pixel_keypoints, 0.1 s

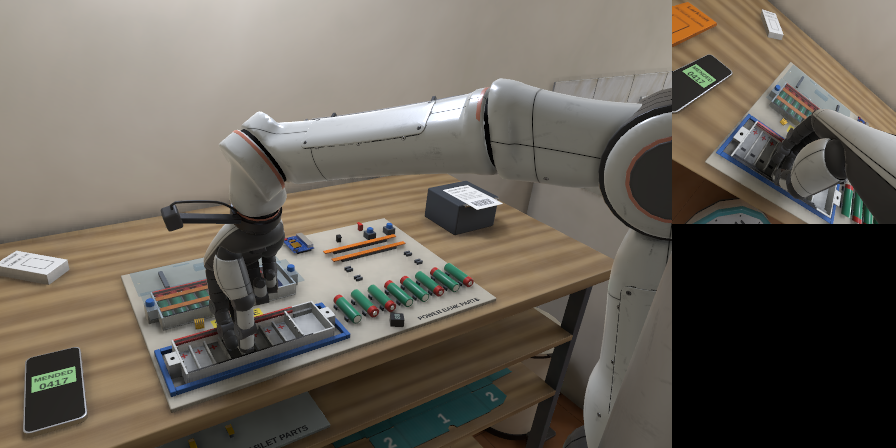R -137 165 772, 12 98 16, -48 -8 87, 6, tips 21 52 176, 33 81 178, 9 78 177, -14 57 93, -30 56 84. Base. Camera 1360, 4 -89 -45

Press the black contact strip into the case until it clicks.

R395562506410685503404676508t500499500i500500500m501504502r500500500l500500500 B500500500
